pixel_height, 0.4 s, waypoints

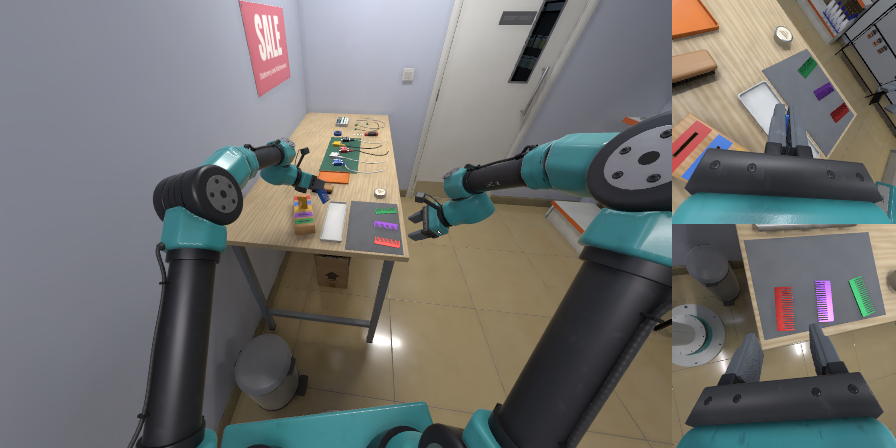R 262 509 549, -59 74 33, 18 -27 94, 58. L -61 469 754, 77 52 36, 55 -27 -79, 3. Camera 626, 0 67 74, 100 0 0

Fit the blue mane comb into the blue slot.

R415227117500500500500 L309180153508527520497
